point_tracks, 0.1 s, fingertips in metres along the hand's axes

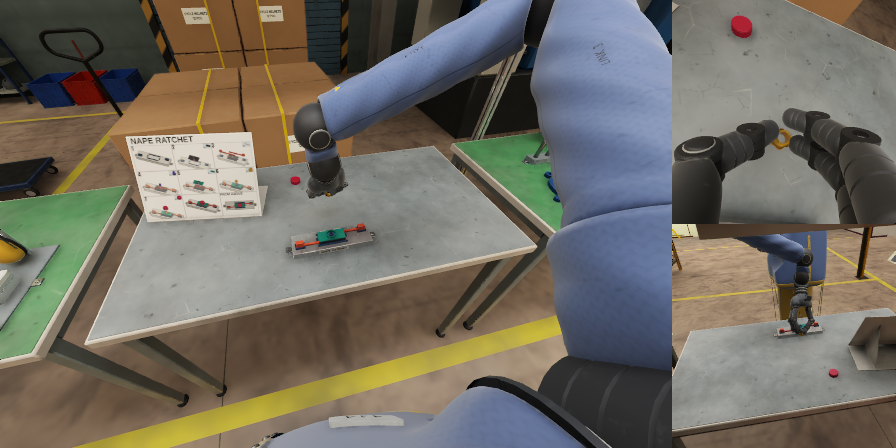R -29 -117 825, -1 7 100, 90 -43 4, 6, tips 0 -17 176, 15 8 177, -15 16 178. Base. Camera 620, 0 -70 -72
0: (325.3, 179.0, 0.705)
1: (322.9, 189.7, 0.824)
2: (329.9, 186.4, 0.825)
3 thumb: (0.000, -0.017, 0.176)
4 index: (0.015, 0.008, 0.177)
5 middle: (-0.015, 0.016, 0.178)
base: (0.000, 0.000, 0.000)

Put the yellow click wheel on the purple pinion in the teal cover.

0: (326.3, 190.9, 0.666)
1: (324.4, 200.3, 0.786)
2: (330.0, 197.6, 0.787)
3 thumb: (0.000, -0.014, 0.175)
5 middle: (-0.015, 0.013, 0.177)
